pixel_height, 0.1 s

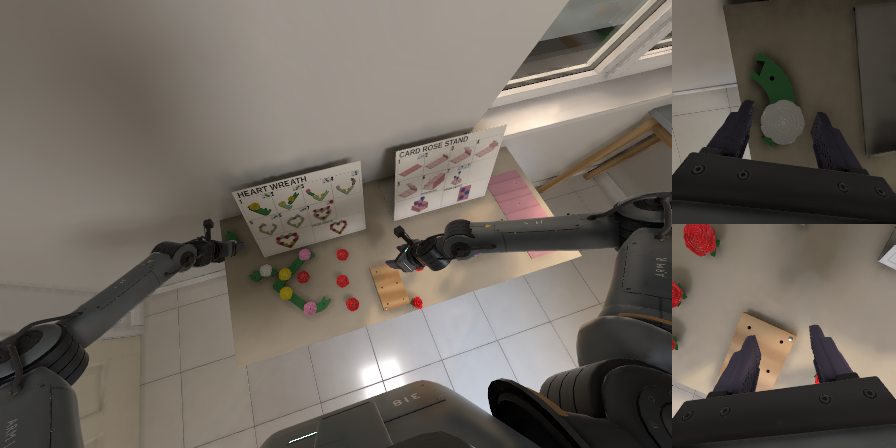R 207 784 183, -23 96 19, 64 0 77, 57. L -403 856 243, 2 93 38, 100 0 -3, 66. Base. Camera 892, 0 93 36, 100 0 0

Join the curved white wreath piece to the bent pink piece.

R395256108 L231245034500500500500 B500500500
